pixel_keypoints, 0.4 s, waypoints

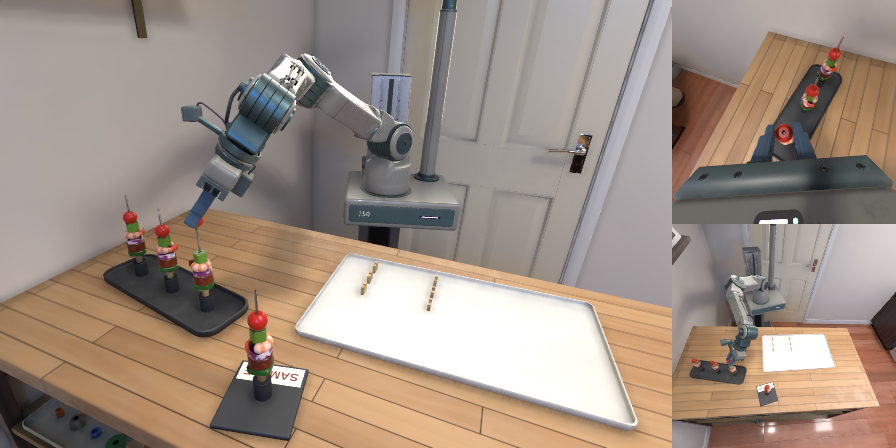R -237 -14 651, -60 74 31, -5 -42 91, 26. Camera 471, 3 -91 -42

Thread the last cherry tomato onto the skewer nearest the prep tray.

R398436526359524529366508520
